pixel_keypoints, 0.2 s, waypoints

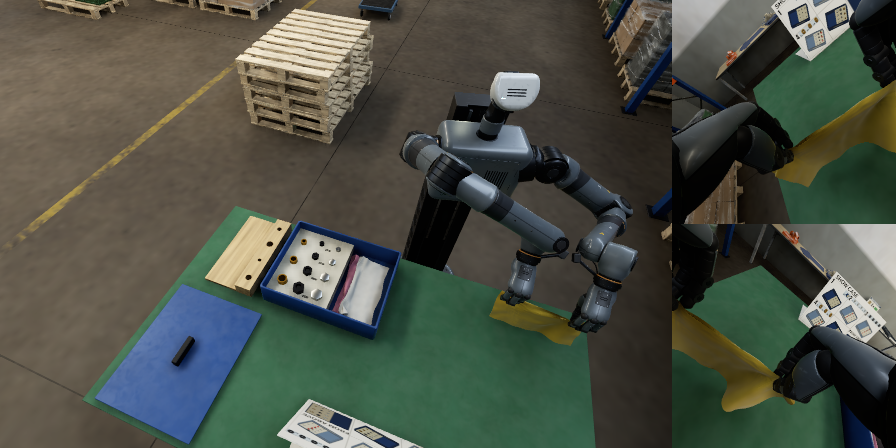R 543 232 1110, -3 65 76, -39 69 -61, 0, tips 16 33 124, 24 48 124, 6 48 124, -13 47 121. L 703 286 1068, -3 65 76, 39 -69 61, 0, tips 17 -41 123, 24 -57 124, 6 -53 125, -13 -49 121. Base. Camera 1985, 3 -65 -76

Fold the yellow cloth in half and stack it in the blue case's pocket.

R693580496676605499675617494t501510497i500495498m500499499r499500500 L760613496t500492497i500502499m500504498r500500500
